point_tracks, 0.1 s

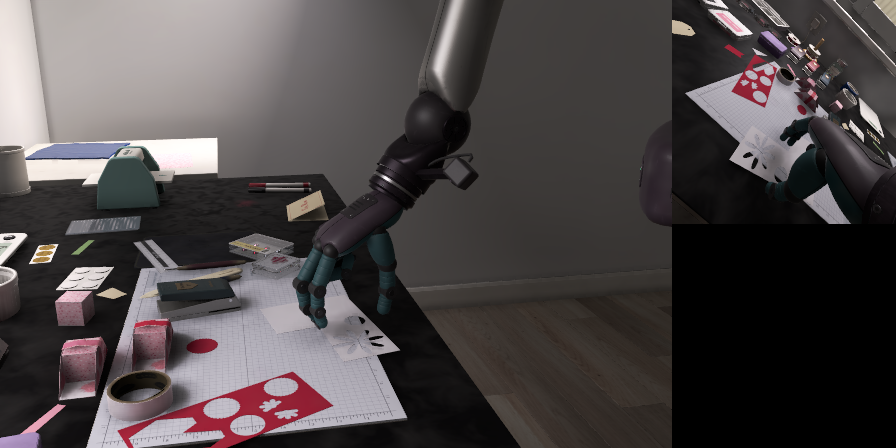R 18 99 740, 1 96 27, -93 10 -34, 66, tips 15 6 124, 24 88 125, 6 88 125, -10 40 66, -22 39 60. Camera 344, 0 -95 -30
0: (350.6, 207.8, 0.708)
1: (384.4, 302.4, 0.755)
2: (315.7, 313.5, 0.726)
3: (0.015, 0.006, 0.124)
4: (0.024, 0.088, 0.125)
5: (0.006, 0.088, 0.125)
6: (-0.010, 0.040, 0.066)
7: (-0.022, 0.039, 0.060)

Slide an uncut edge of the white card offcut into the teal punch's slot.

0: (350.6, 219.7, 0.712)
1: (384.0, 313.2, 0.759)
2: (315.7, 324.5, 0.730)
4: (0.024, 0.087, 0.125)
7: (-0.021, 0.039, 0.060)
